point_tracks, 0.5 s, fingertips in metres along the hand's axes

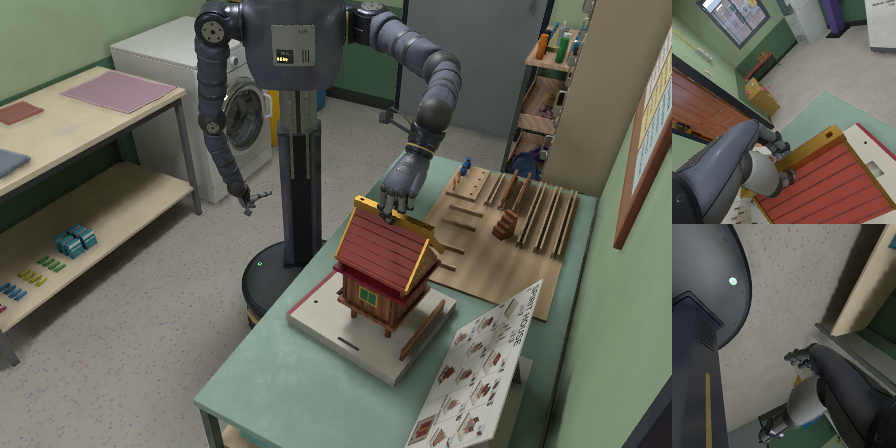R -313 -103 2157, 65 -10 76, -67 40 62, 96, tips 15 -12 123, 21 106 124, 4 106 125, -13 107 122, -28 104 102. L 120 -19 1097, -3 81 58, 59 -46 67, 13, tips 15 -30 124, 24 -58 125, 7 -58 125, -10 -43 56, -22 -41 51. Base. Camera 1821, 1 -78 -62
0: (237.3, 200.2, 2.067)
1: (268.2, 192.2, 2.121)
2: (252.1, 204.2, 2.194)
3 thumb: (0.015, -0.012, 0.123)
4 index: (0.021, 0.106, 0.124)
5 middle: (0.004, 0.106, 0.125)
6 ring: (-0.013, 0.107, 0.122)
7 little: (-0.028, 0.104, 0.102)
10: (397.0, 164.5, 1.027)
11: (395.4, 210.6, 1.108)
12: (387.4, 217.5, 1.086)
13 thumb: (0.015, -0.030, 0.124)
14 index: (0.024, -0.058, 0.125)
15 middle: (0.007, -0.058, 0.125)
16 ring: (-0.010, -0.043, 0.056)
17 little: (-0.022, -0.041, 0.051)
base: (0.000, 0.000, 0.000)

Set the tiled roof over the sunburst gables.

0: (237.3, 200.2, 2.067)
1: (268.2, 192.2, 2.121)
2: (252.0, 204.2, 2.194)
10: (395.8, 171.8, 1.038)
11: (392.8, 218.4, 1.114)
12: (388.0, 222.6, 1.101)
13 thumb: (0.017, -0.049, 0.117)
14 index: (0.022, -0.050, 0.122)
15 middle: (0.005, -0.049, 0.121)
16 ring: (-0.010, -0.044, 0.055)
